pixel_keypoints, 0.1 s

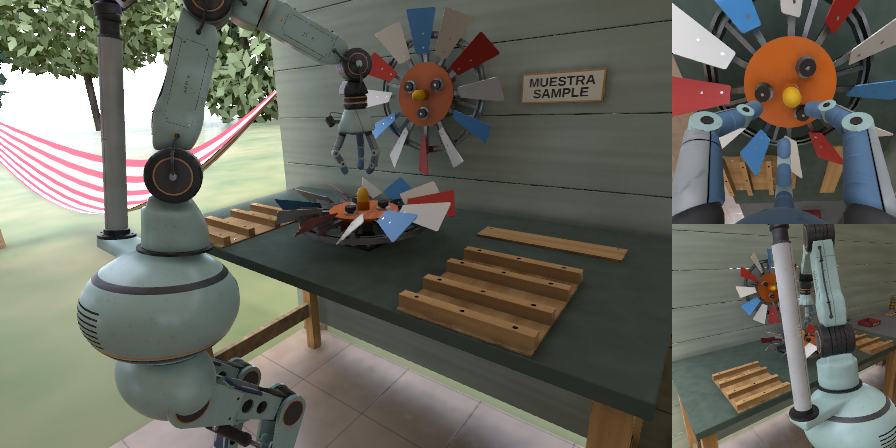R 58 -148 1074, 6 94 34, 95 -16 27, 54, tips 0 -36 147, 30 18 147, -30 17 146. Base. Camera 390, -6 -95 -31

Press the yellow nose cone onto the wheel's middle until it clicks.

R509328466495404465527397470t500492500i507503500m493504500
